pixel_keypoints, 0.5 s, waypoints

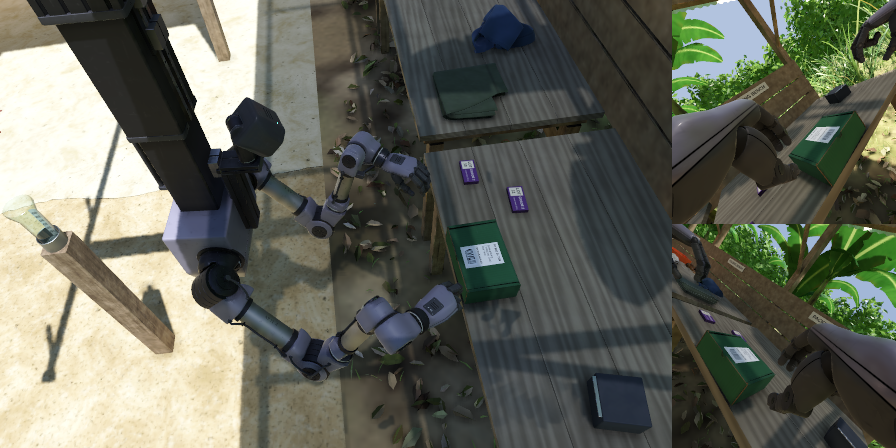R 288 199 1240, 51 18 84, 59 -78 -19, 42, tips 15 18 124, 23 75 125, 5 75 125, -11 40 66, -27 38 59. L 249 -98 1457, 56 68 47, -67 4 74, 27, tips 15 -25 124, 22 -68 125, 5 -68 125, -13 -68 122, -33 -70 110. Base. Camera 1346, -11 -58 -81

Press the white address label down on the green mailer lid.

R585614481589641484613602481t500484500i502515500m500515500r500500500l500500499 L551396500559440513582435498t500519500i502480500m500480500r498480500l496481500
